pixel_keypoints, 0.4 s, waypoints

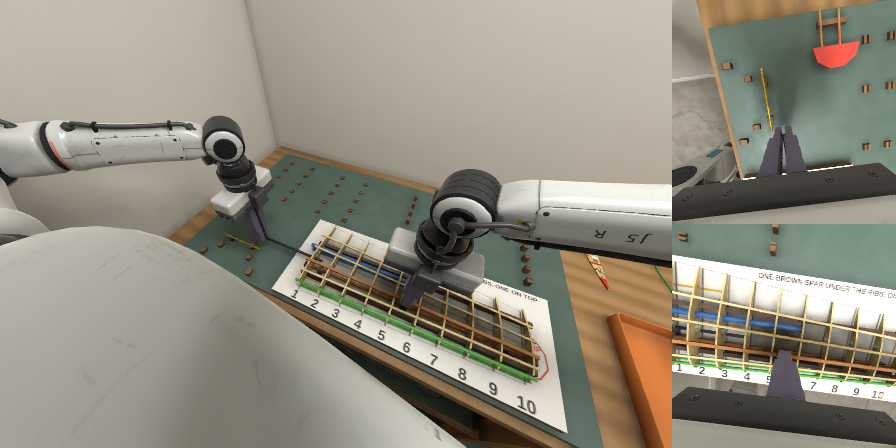R 142 148 445, -1 66 75, 90 33 -28, 0. L -190 27 575, 0 66 75, 42 -68 60, 6. Base. Head 34 49. Camera 505, 0 -66 -75

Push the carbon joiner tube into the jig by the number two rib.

R588565509565607506575614506 L429472474444516482436531473 B500500500
